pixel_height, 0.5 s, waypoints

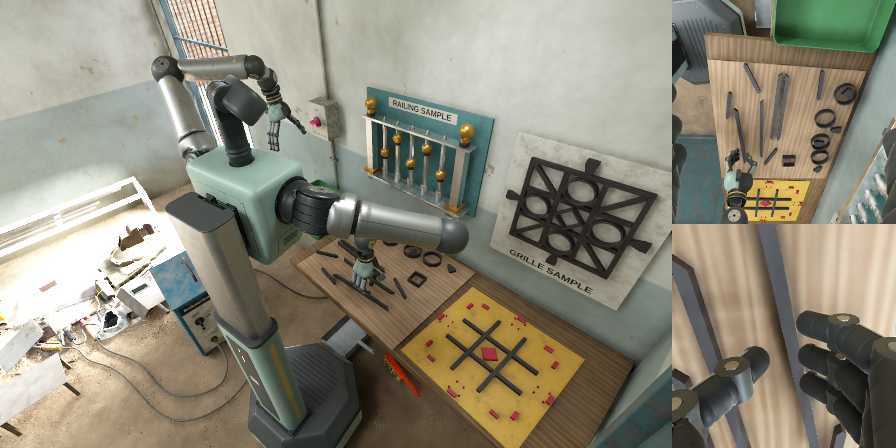R 21 988 841, 0 100 0, -78 0 -63, 18, tips 0 -19 145, 23 17 147, 0 17 146, -23 17 146. L -246 570 1269, 17 98 -7, 74 -8 67, 126, tips 0 76 145, 23 -74 147, 0 -74 147, -23 -74 147. Base. Camera 1058, -6 63 78, 100 10 0

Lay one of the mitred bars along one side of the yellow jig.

R359283053500487500501t500500500i500500500m500500500r500499500 L288138488 B500500500
